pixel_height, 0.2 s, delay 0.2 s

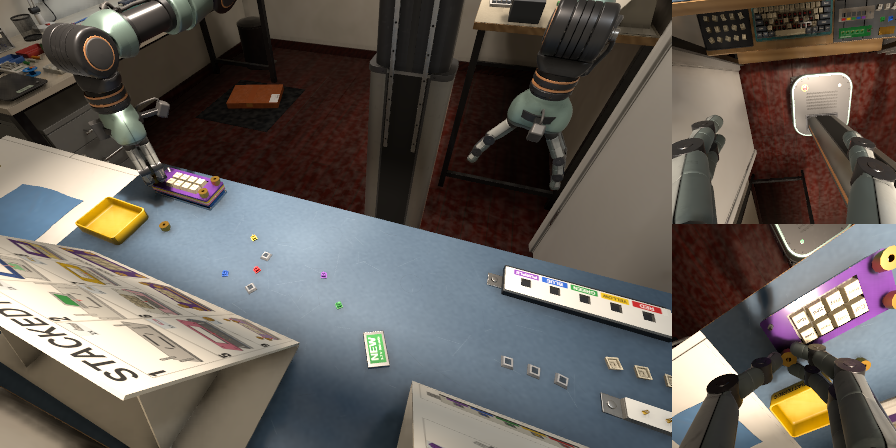R -384 423 523, 0 100 -1, 65 0 -76, 5, tips 0 -10 145, 12 15 146, -12 11 146. L 321 409 501, 0 100 1, -87 -1 49, 126, tips 0 75 145, 12 -74 147, -12 -74 147. Base. Camera 471, -2 75 67, 100 3 0

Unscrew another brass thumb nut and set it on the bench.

R149174049501393501495t500514494i500488495m500489495 L513166062 B500500500
